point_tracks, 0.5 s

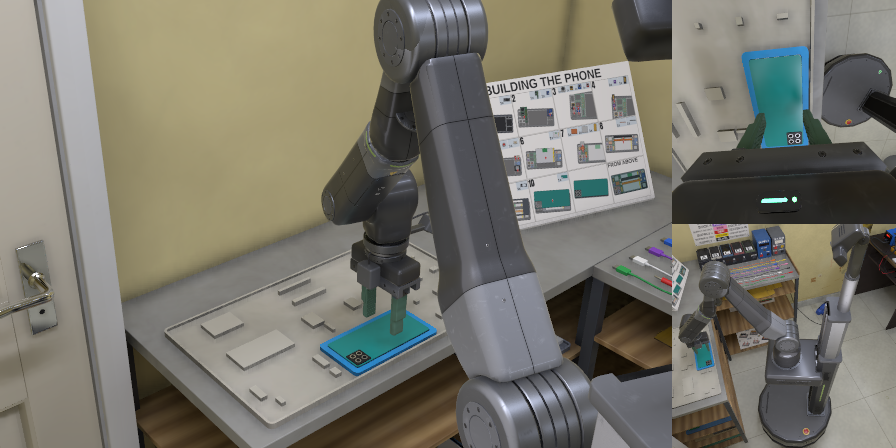R 75 149 1412, -1 87 49, 64 38 -66, 53. Base. Camera 866, 1 -88 -48
0: (384.6, 252.0, 1.354)
1: (366.4, 306.2, 1.436)
2: (397.5, 326.8, 1.388)
base: (0.000, 0.000, 0.000)

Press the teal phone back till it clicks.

0: (401.8, 208.0, 1.289)
1: (371.5, 261.3, 1.387)
2: (426.2, 294.4, 1.307)
